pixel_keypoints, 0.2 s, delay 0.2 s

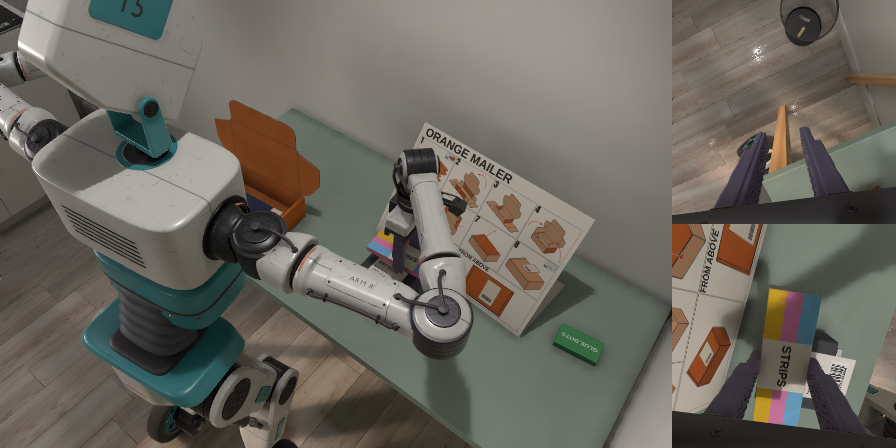R 150 68 1168, 2 66 75, -59 61 -53, 55. L -502 -231 1457, 0 65 76, 83 -42 36, 40. Base. Camera 1062, -1 -66 -76

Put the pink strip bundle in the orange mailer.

R518450547524495540509521547 L298313500321362500300375500 B500500500
